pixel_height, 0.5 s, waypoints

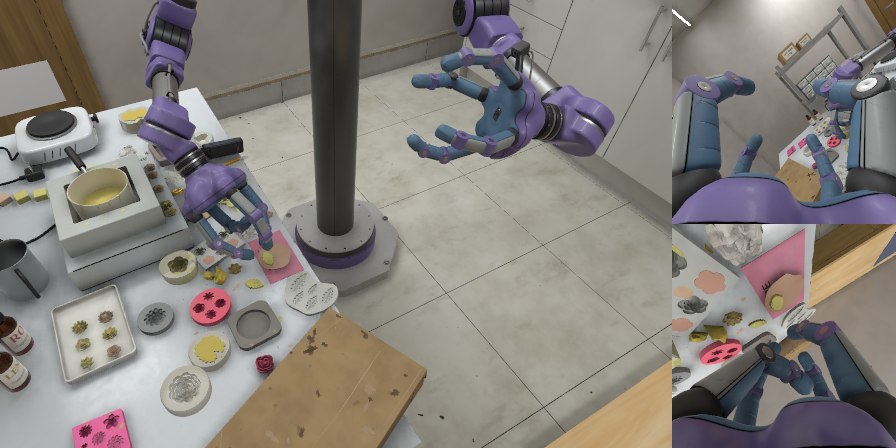R -161 692 595, 57 70 -44, 56 -72 -42, 0, tips 0 35 121, 20 0 179, 0 47 179, -20 0 179. L 148 389 612, -96 -24 -14, -14 -2 99, 113, tips 0 66 179, 66 0 178, 0 -67 178, -66 0 179. Camera 765, 0 73 69, 100 0 0

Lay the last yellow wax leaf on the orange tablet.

R245260070507474509501t500499500i500500501m500500500r500500500 L433104376500500500501t500500500i501500500m500499500r499500500
